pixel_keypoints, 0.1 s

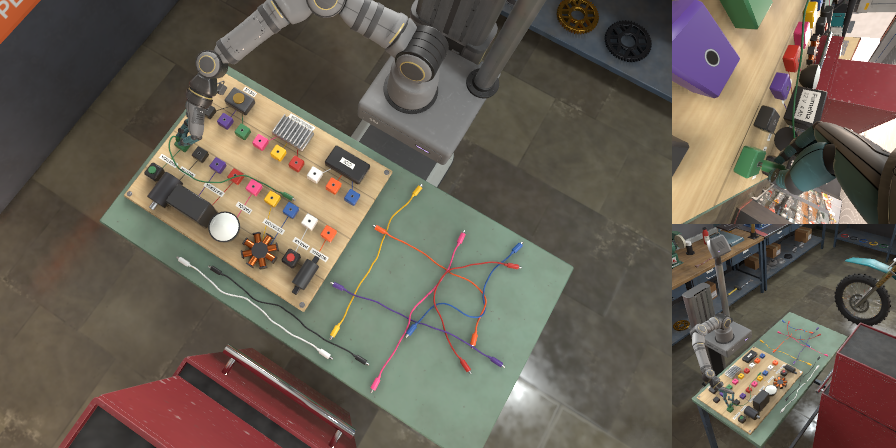R -406 -222 1196, -76 32 56, 25 95 -21, 1, tips 13 29 104, 15 49 106, 5 38 52. Base. Camera 1159, 0 -24 -97

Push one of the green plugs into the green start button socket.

R370331508344369504346375506t505519492i503478490m500500500 B500500500
